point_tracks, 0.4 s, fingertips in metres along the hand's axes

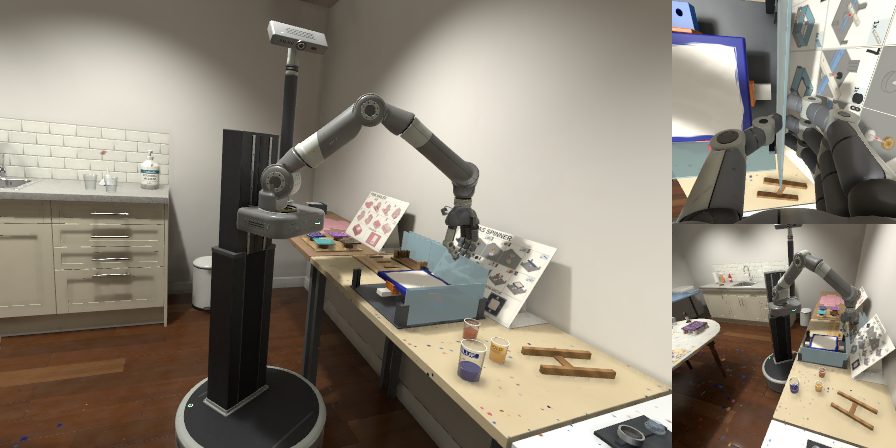R 443 107 1361, 1 96 26, 93 -11 36, 0, tips 0 -12 176, 30 9 178, 0 9 178, -30 10 178. Base. Camera 516, 10 -97 -20
0: (460.3, 220.4, 1.330)
1: (455.4, 252.9, 1.358)
2: (459.9, 252.2, 1.365)
3 thumb: (0.000, -0.012, 0.176)
4 index: (0.030, 0.009, 0.178)
5 middle: (0.000, 0.009, 0.178)
6 ring: (-0.030, 0.010, 0.178)
base: (0.000, 0.000, 0.000)

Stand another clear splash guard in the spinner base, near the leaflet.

0: (458.6, 223.7, 1.337)
1: (454.2, 256.2, 1.363)
2: (458.8, 255.4, 1.370)
3 thumb: (0.000, 0.007, 0.166)
4 index: (0.030, -0.002, 0.174)
5 middle: (0.000, -0.004, 0.172)
6 ring: (-0.030, -0.001, 0.173)
